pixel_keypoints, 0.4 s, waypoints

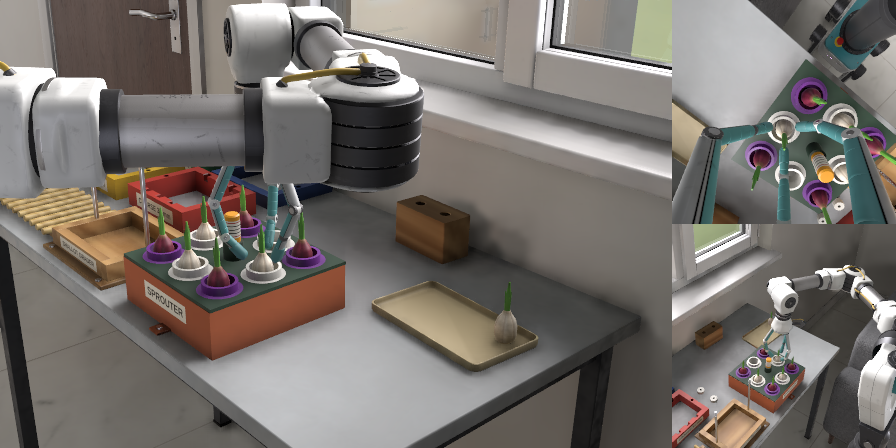R -101 34 1208, -1 92 38, -74 -26 62, 39, tips 0 -26 199, 23 13 199, -23 13 200. Base. Camera 605, 0 -92 -38

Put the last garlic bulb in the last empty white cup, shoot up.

R440329470460467470426451473t500500500i500500500m500500500 B500500500
